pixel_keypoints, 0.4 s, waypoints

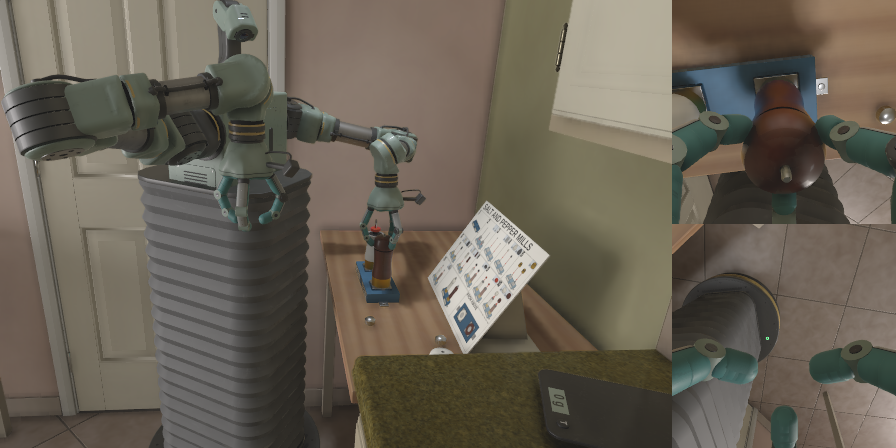R -153 2 832, -4 94 33, -87 13 -48, 38, tips 0 -27 133, 23 13 133, -24 14 133. L 129 45 1259, 0 96 27, 50 23 -84, 48, tips 0 32 146, 28 -16 146, -28 -16 146. Base. Camera 605, 4 -94 -33

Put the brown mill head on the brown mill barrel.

R411400500427497499399504502t500500500i500500500m500500500 L549460501553529506541522496t500488496i484509494m516508494 B500500500
